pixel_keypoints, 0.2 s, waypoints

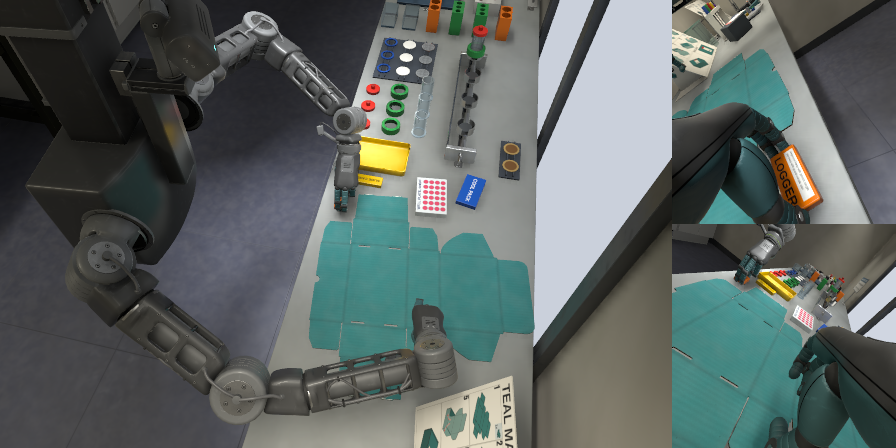R 183 241 1164, 3 44 90, 10 -90 43, 30, tips 16 16 107, 16 78 108, 6 44 74, -10 40 66. L 18 -78 1484, 1 58 81, 7 -81 58, 65, tips 15 -6 125, 23 -86 125, 6 -86 125, -11 -43 56. Base. Camera 1178, -2 -58 -81

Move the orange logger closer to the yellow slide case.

R586637500t500500501i500500500m500500500r500500500 L505417501506445498504474504t501478498i499511499m499511498r500500500
